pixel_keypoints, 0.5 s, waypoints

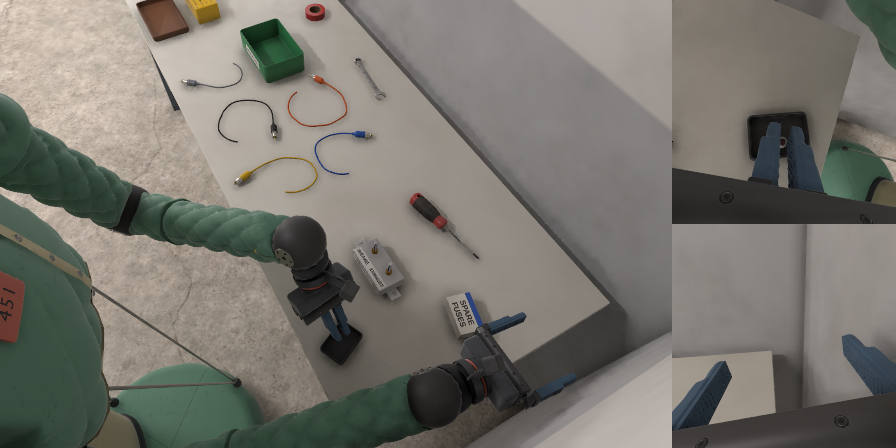R 340 205 774, 92 -29 26, 39 67 -64, 110. L 7 197 865, 32 80 50, -80 51 -31, 9. Camera 908, 0 -52 -85

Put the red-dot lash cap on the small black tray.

R642724500678637500730735500 L483601535501673534508664530
